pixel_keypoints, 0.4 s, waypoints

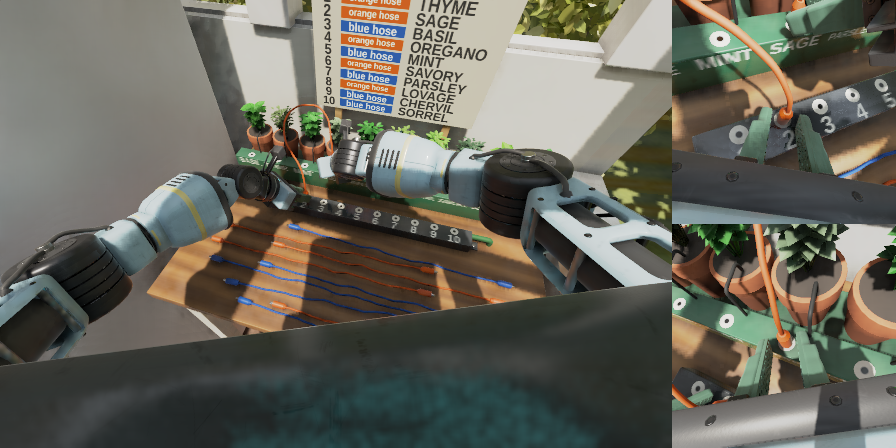R -7 -156 786, -19 -13 97, 96 -21 16, 27. L -92 -79 767, 52 4 85, 68 59 -44, 27. Base. Camera 622, 0 -60 -80

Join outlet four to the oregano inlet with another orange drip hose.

R524394259500412299519405301 L411435405446470427437450427 B500500500
